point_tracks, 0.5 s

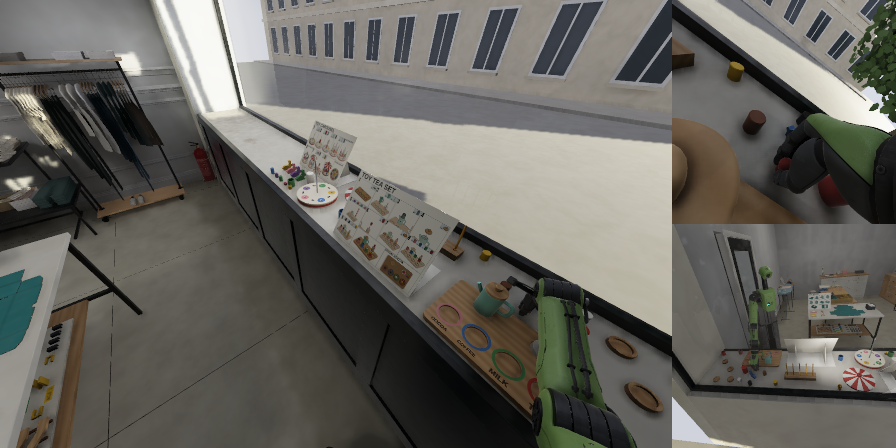R 585 267 696, 0 78 63, 80 -38 47, 8, tips 15 34 124, 24 55 125, 6 59 125, -10 41 62. Base. Camera 672, 0 -77 -63
0: (546.3, 285.8, 0.620)
1: (521.6, 311.4, 0.689)
2: (525.2, 306.4, 0.702)
3: (0.015, 0.034, 0.124)
4: (0.024, 0.055, 0.125)
5: (0.006, 0.059, 0.125)
6: (-0.010, 0.041, 0.062)
base: (0.000, 0.000, 0.000)

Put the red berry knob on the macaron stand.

0: (577.9, 279.8, 0.531)
1: (545.6, 308.4, 0.603)
2: (549.6, 305.1, 0.611)
3: (0.016, 0.046, 0.121)
4: (0.023, 0.050, 0.123)
5: (0.006, 0.053, 0.123)
6: (-0.010, 0.041, 0.057)
